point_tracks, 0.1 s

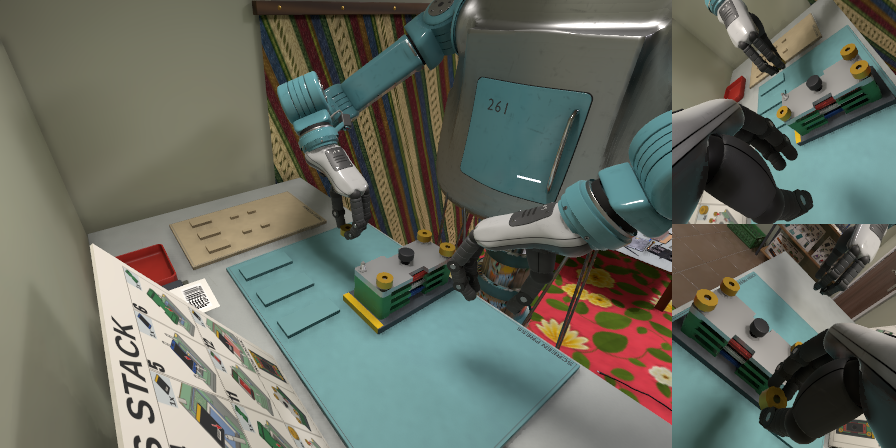R 19 4 606, 0 85 53, 56 43 -70, 18, tips 15 30 124, 24 63 126, 6 63 125. L 189 85 423, 0 86 52, 82 30 -49, 33, tips 15 -23 125, 24 -71 126, 7 -71 125. Base. Camera 443, 0 -86 -52
0: (347.4, 159.2, 0.543)
1: (339.8, 220.3, 0.619)
2: (352.8, 230.0, 0.593)
3: (0.015, 0.030, 0.124)
4: (0.024, 0.063, 0.126)
5: (0.006, 0.063, 0.125)
10: (519.8, 205.4, 0.361)
11: (516.0, 302.5, 0.410)
12: (470.4, 285.0, 0.436)
13: (0.015, -0.023, 0.125)
14: (0.024, -0.071, 0.126)
15: (0.007, -0.071, 0.125)
base: (0.000, 0.000, 0.000)

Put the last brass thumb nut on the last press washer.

0: (359.8, 171.8, 0.507)
1: (352.9, 237.4, 0.578)
2: (361.0, 244.2, 0.561)
3: (0.017, 0.042, 0.121)
4: (0.023, 0.056, 0.124)
5: (0.006, 0.059, 0.123)
10: (519.8, 205.7, 0.361)
11: (515.9, 302.7, 0.410)
12: (470.3, 285.2, 0.436)
14: (0.024, -0.072, 0.126)
